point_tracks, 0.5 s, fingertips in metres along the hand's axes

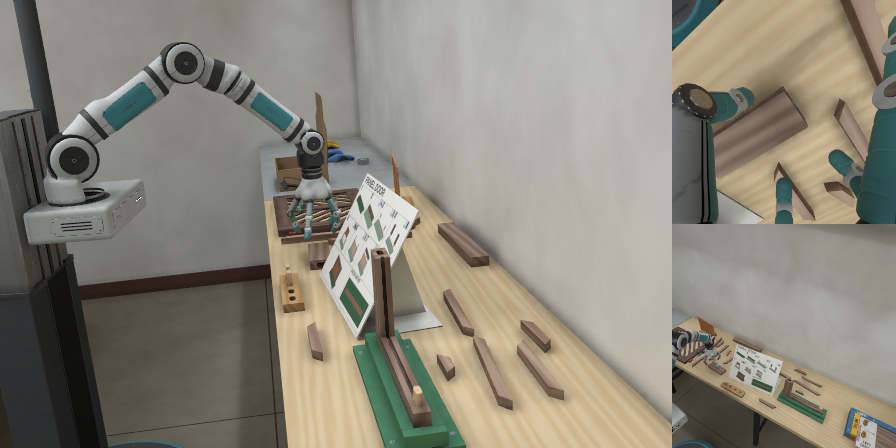R -56 6 2050, 7 94 33, 99 -11 9, 96, tips 0 -56 147, 112 -36 129, 33 46 147, -33 45 146, -110 -36 132. Base. Camera 644, -8 -96 -27
0: (312.2, 185.5, 2.010)
1: (295.8, 227.3, 2.045)
2: (335.6, 222.9, 2.055)
3 thumb: (0.000, -0.056, 0.147)
4 index: (0.112, -0.036, 0.129)
5 middle: (0.033, 0.046, 0.147)
6 ring: (-0.033, 0.045, 0.146)
7 little: (-0.110, -0.036, 0.132)
base: (0.000, 0.000, 0.000)

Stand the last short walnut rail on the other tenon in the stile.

0: (313.2, 184.4, 2.004)
1: (296.7, 226.9, 2.034)
2: (337.0, 223.0, 2.039)
3 thumb: (0.000, -0.057, 0.147)
4 index: (0.113, -0.036, 0.130)
5 middle: (0.033, 0.046, 0.146)
6 ring: (-0.032, 0.046, 0.146)
7 little: (-0.112, -0.037, 0.130)
